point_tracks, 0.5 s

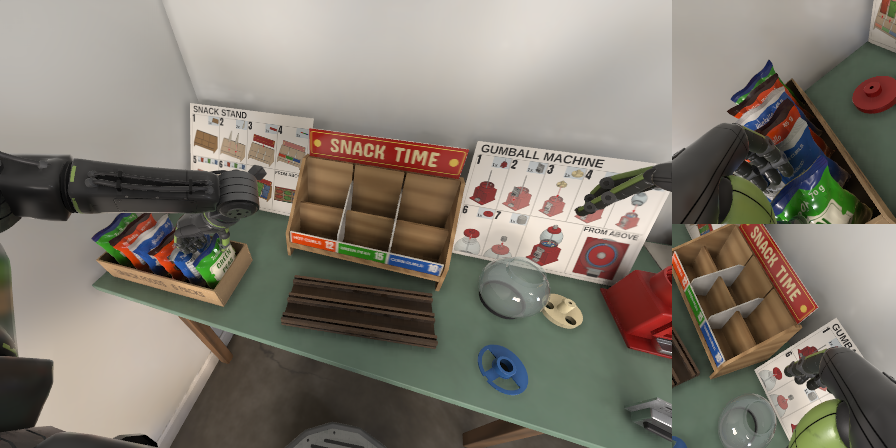R 374 17 328, -1 71 71, -31 -68 67, 96, tips 15 -12 123, 21 106 124, 4 106 125, -13 107 122, -28 104 102. L -283 45 592, -13 68 72, 95 28 -10, 37, tips 15 -20 124, 21 -73 126, 4 -73 126, -13 -73 122, -27 -75 109. Base. Head 9 45. Camera 581, 0 -70 -71
0: (736.9, 150.4, 0.243)
1: (687.1, 273.3, 0.289)
2: (587.3, 207.0, 0.367)
3: (0.015, -0.012, 0.123)
4: (0.021, 0.106, 0.124)
5: (0.004, 0.106, 0.125)
6: (-0.013, 0.107, 0.122)
7: (-0.028, 0.104, 0.102)
10: (197.3, 204.0, 0.506)
11: (222.2, 246.4, 0.589)
12: (199.4, 239.1, 0.595)
13: (0.015, -0.020, 0.124)
14: (0.021, -0.073, 0.126)
15: (0.004, -0.073, 0.126)
16: (-0.013, -0.073, 0.122)
17: (-0.027, -0.075, 0.109)
base: (0.000, 0.000, 0.000)
head: (0.158, 0.787)

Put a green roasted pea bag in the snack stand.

0: (737.5, 150.6, 0.242)
1: (687.5, 273.6, 0.289)
2: (587.5, 207.2, 0.366)
10: (199.4, 210.1, 0.517)
11: (223.4, 250.8, 0.601)
12: (201.3, 243.6, 0.606)
13: (0.015, -0.021, 0.125)
15: (0.004, -0.073, 0.125)
